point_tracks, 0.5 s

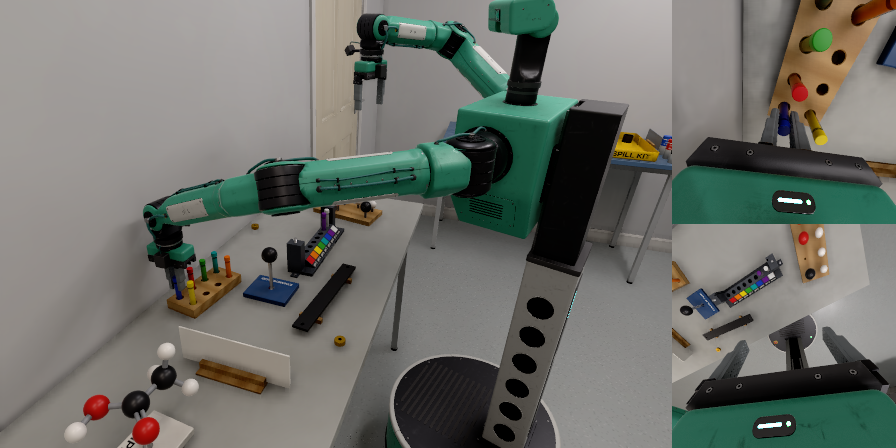R 101 -368 1279, -1 89 45, 60 -35 72, 110. L -420 160 1113, -1 90 44, 95 15 -29, 16. Base. Camera 722, 2 -89 -45
0: (370.4, 59.8, 1.225)
1: (356.2, 105.2, 1.233)
2: (379.5, 98.9, 1.326)
10: (168.8, 244.0, 1.059)
11: (181.9, 284.9, 1.108)
12: (170.7, 282.3, 1.118)
base: (0.000, 0.000, 0.000)

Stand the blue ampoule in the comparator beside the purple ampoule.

0: (370.5, 59.8, 1.225)
1: (356.3, 105.1, 1.232)
2: (379.6, 98.9, 1.326)
10: (167.9, 208.4, 1.024)
11: (180.8, 252.1, 1.073)
12: (170.5, 250.0, 1.082)
